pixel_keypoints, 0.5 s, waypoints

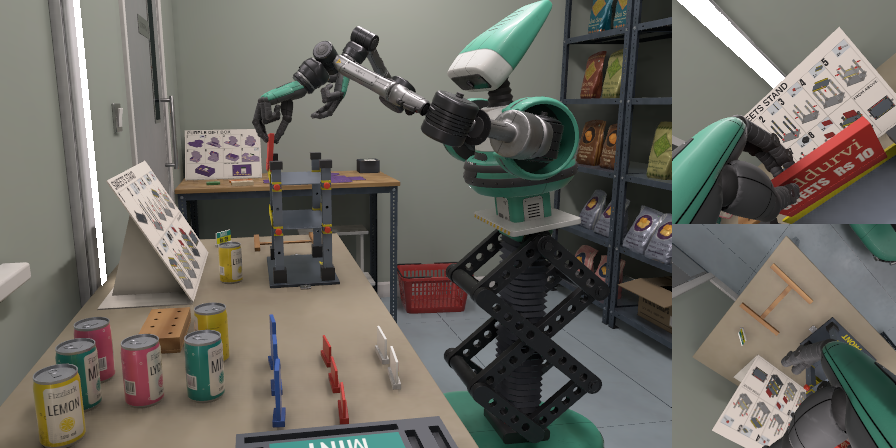R -74 -361 1671, -94 32 -15, 29 93 20, 96, tips 15 -9 124, 24 103 125, 6 102 125, -10 40 66, -21 39 60. L -151 -202 1377, -14 98 12, 98 13 12, 6, tips 15 -36 124, 23 -58 125, 6 -57 125, -10 -43 56, -22 -42 51. Base. Camera 1229, -2 -98 -20

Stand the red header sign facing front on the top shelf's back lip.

R512290500t500500500i500500500m500500500r500500500l500500500 L434299493436377498428376499t501484495i499507498m499508496r500501500l501500500 B500500500
